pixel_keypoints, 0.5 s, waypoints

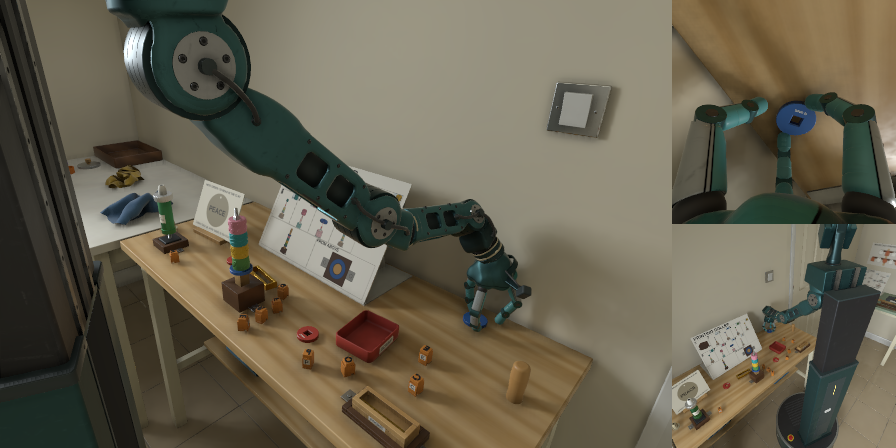R 326 204 912, 1 91 41, -98 -7 16, 53, tips 0 -31 152, 32 19 152, -32 19 152. Base. Camera 1351, 2 -91 -41

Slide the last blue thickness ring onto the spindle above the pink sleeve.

R652558478659632480631628478t500500500i495497499m505497499
